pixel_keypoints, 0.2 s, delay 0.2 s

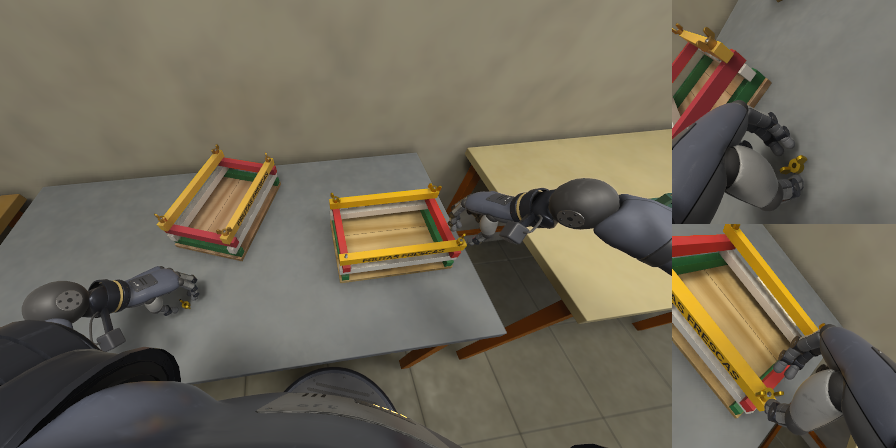R 287 19 574, -1 59 81, -49 -70 51, 30, tips 15 24 124, 24 69 125, 6 70 125, -10 40 66, -21 39 60. L -362 183 605, 0 59 81, -62 64 -46, 30, tips 15 -24 124, 24 -69 125, 6 -69 125, -10 -41 66, -22 -39 60. Base. Camera 623, 0 -59 -81

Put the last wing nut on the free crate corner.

R652457500636525497617497503t500500500i500500500m500501500r500500500l500500500 L322587518341628519357607513t500500500i500500500m500500500r500500500l500500500 B500500500
